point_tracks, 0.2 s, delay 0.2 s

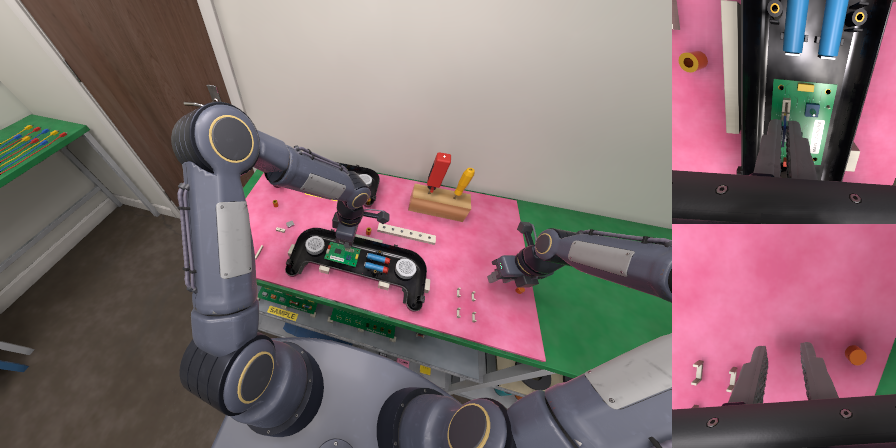R 453 151 706, -1 47 88, 100 0 1, 29. L 36 56 769, 0 61 80, -29 76 -58, 5. Base. Camera 716, 0 -61 -80
0: (527.3, 263.3, 0.600)
1: (489.2, 277.4, 0.706)
2: (507.0, 277.5, 0.706)
10: (348.8, 216.8, 0.673)
11: (345.9, 244.9, 0.762)
12: (348.0, 238.3, 0.776)
base: (0.000, 0.000, 0.000)

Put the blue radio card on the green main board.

0: (553.4, 262.6, 0.606)
1: (513.8, 280.6, 0.707)
2: (533.0, 284.6, 0.700)
10: (351.6, 218.4, 0.675)
11: (348.8, 245.6, 0.764)
12: (350.4, 240.3, 0.776)
